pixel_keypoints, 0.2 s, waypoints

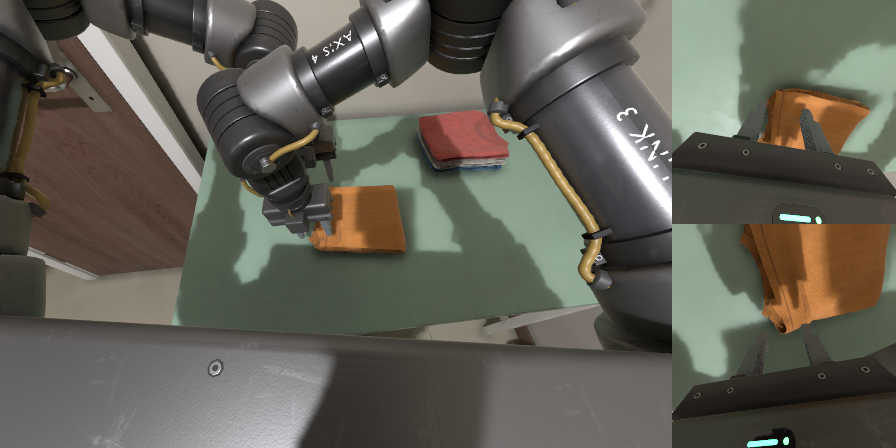R -44 14 516, 21 47 86, 98 -10 -18, 47. L -41 -110 591, 17 49 86, 99 -9 -15, 47. Base. Camera 529, 0 -51 -86

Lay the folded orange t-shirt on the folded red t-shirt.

R458458496 L468367497497425498469430498 B500500500
